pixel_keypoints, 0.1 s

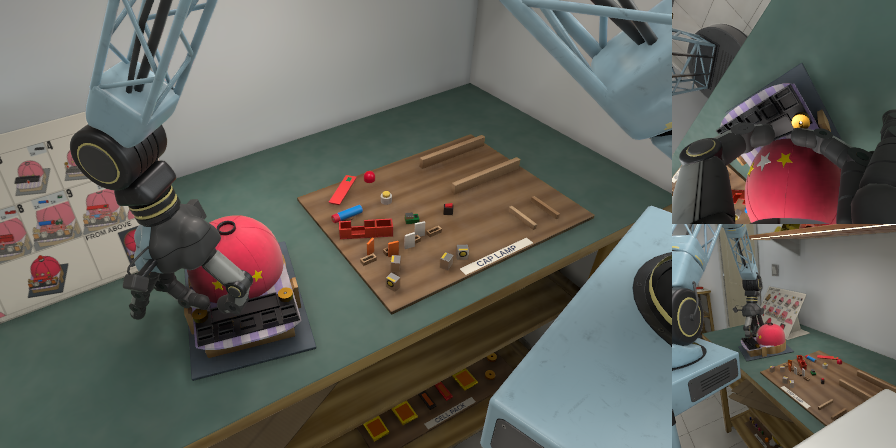R -179 123 779, 28 78 55, -90 1 44, 19, tips 0 -24 158, 30 124 157, 0 19 157, -30 124 157. Camera 656, -6 -76 -64

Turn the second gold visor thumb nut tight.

R358540491406632490382630493t500500500i500499500m500503504r500499501
